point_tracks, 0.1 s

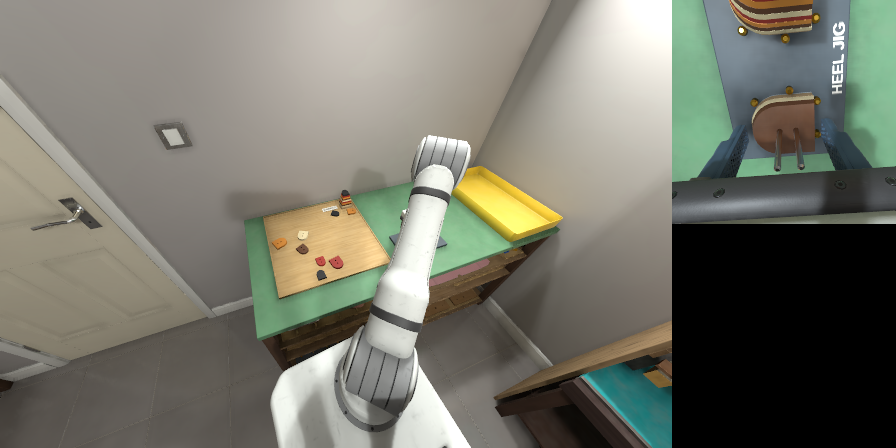R 311 59 971, 0 71 71, 34 67 -66, 73. Base. Head -25 45. Camera 1578, 0 -71 -71
0: (413.5, 216.6, 0.887)
1: (400.9, 229.4, 1.002)
2: (412.8, 244.5, 0.941)
base: (0.000, 0.000, 0.000)
head: (-0.434, 0.785)

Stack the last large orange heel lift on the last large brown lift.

0: (413.8, 215.9, 0.884)
1: (401.1, 228.8, 1.000)
2: (413.0, 243.9, 0.938)
head: (-0.435, 0.785)
